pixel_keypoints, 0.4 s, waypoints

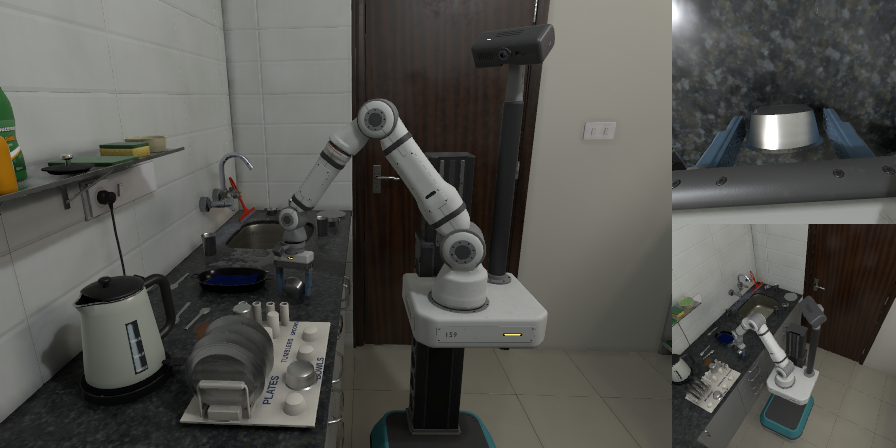R -127 199 1271, -1 98 20, -95 -8 31, 79. Base. Camera 1419, -2 -96 -29

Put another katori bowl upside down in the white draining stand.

R448556455471601496442594496 B500500500
